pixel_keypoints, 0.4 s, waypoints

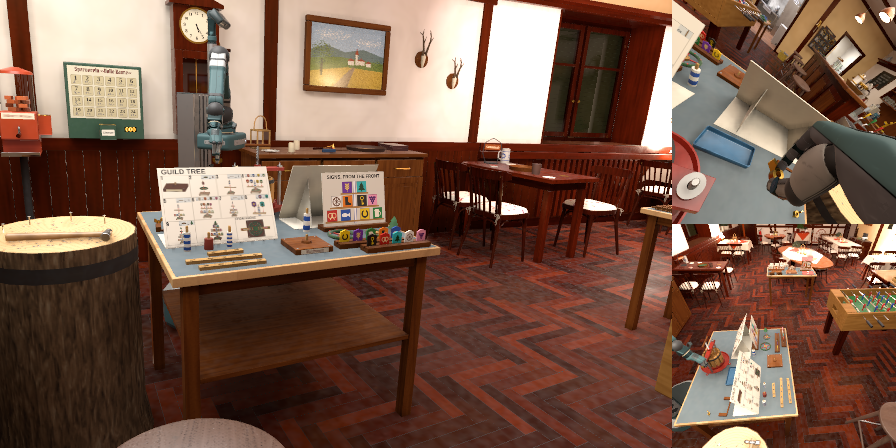R -517 -277 2121, -5 97 24, 16 25 -96, 5, tips 16 32 124, 16 60 125, 7 45 63. Base. Camera 1311, 5 -97 -25

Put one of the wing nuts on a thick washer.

R397356525396397522397397528t500509497i501492497m500499501
